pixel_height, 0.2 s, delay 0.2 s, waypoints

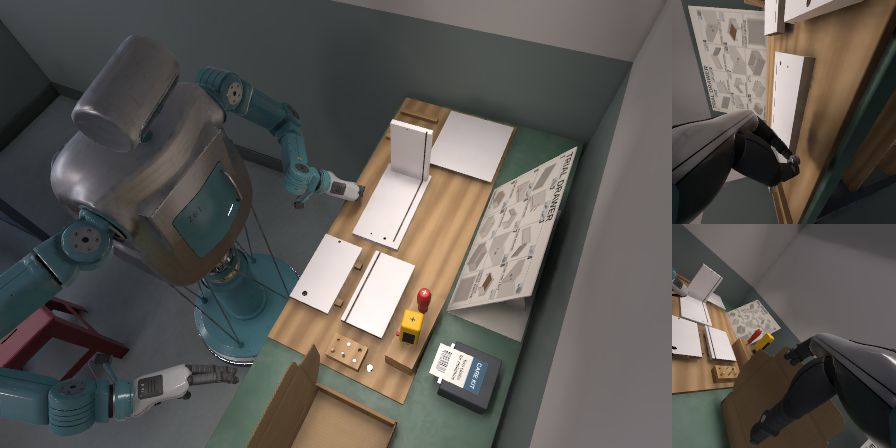R -336 864 187, 41 91 10, 88 -42 22, 96, tips 15 -12 123, 21 106 124, 4 106 125. L -58 1119 799, 31 73 61, -89 0 45, 2, tips 15 -33 124, 16 -58 126, 6 -44 65. Base. Camera 1172, -9 85 52, 99 11 0

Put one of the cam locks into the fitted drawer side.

R206384309t500500500i500500500m500500500 L372179093468500516498t501493498i501507498m500500500 B500500500
